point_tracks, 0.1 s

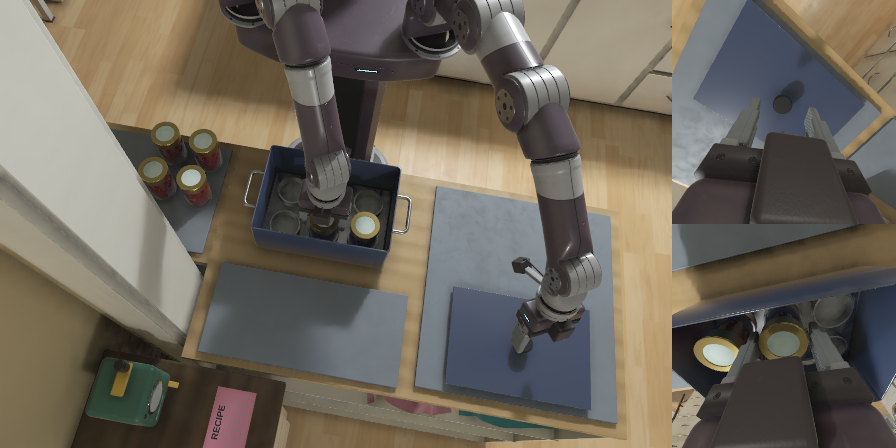R -25 -9 1087, -5 39 92, -98 -18 3, 68. L 374 213 991, 4 62 79, -95 26 -15, 65. Base. Camera 1080, 4 -39 -92
0: (324.9, 193.1, 0.977)
1: (344.1, 222.6, 1.086)
2: (302.1, 214.7, 1.088)
10: (553.1, 304.9, 0.897)
11: (514.5, 343.3, 0.985)
12: (555.3, 330.0, 0.998)
base: (0.000, 0.000, 0.000)

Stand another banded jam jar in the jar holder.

0: (324.9, 187.2, 0.952)
1: (344.6, 218.0, 1.062)
2: (301.6, 210.0, 1.064)
